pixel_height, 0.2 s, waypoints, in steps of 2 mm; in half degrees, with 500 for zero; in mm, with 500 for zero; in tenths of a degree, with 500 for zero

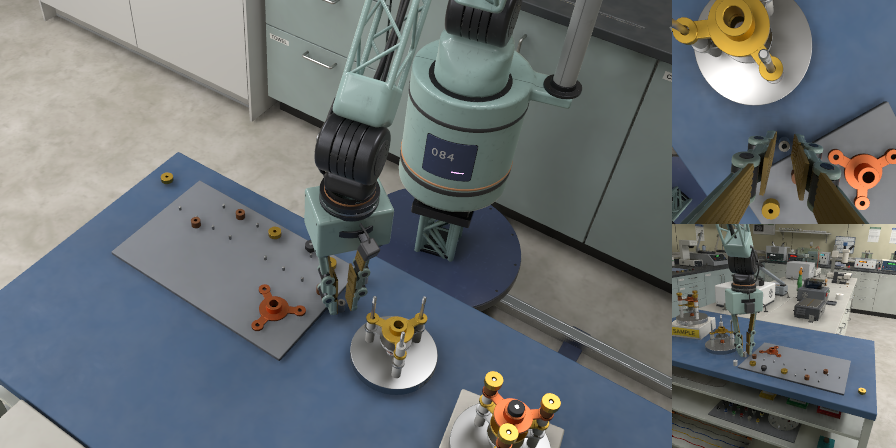R 51 1045 814, 0 100 0, -96 0 -29, 23. Base. Camera 1939, 3 73 69, 100 -4 0

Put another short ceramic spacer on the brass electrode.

R341297447500501500477 B500500500
